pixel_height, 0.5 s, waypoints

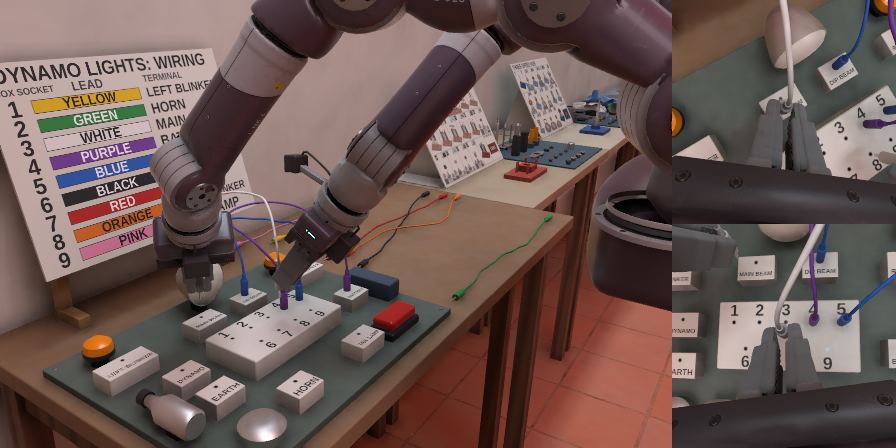R -65 350 760, -52 81 25, 44 1 90, 11. L -188 357 758, -13 82 55, 97 -2 24, 11. Base. Camera 468, 0 34 94, 100 0 0

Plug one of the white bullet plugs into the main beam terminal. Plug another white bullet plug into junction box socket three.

R287294088500500501489 L200299082500499501489 B500500500
